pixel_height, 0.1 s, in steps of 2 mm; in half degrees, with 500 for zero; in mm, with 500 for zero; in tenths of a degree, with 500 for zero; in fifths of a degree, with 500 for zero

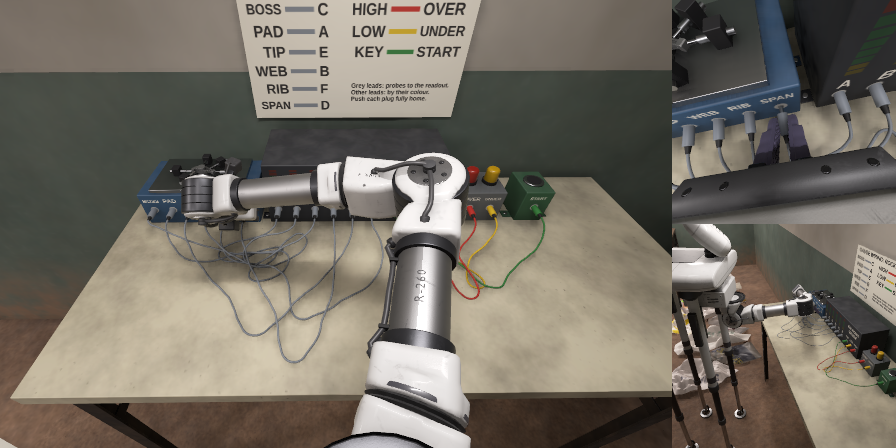R -218 502 560, 1 76 66, 100 -2 0, 13. Base. Head 20 44. Camera 1357, 0 69 72, 100 0 0

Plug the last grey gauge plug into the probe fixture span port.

R243211427501500500488 B500500500
